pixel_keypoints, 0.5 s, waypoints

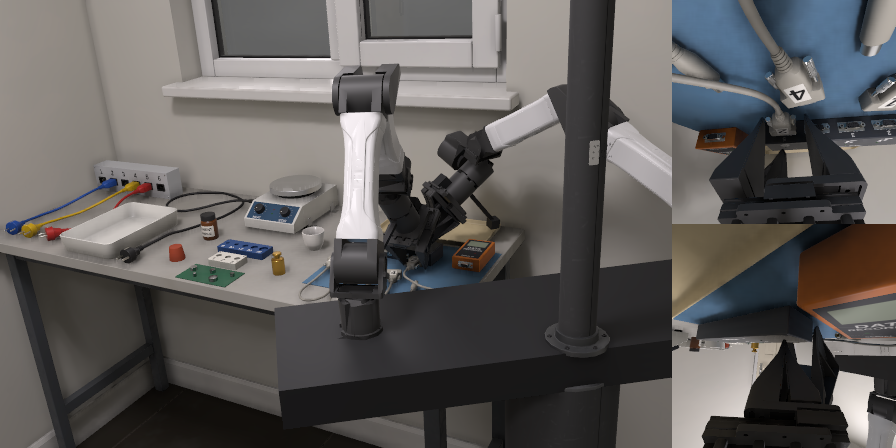R 206 35 1539, -71 71 2, 30 32 -90, 0. L 164 81 1508, 41 54 73, -82 -13 56, 48. Camera 659, -8 -93 -37

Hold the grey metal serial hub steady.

R637460494597517493601522493 L555501495561543495590551495
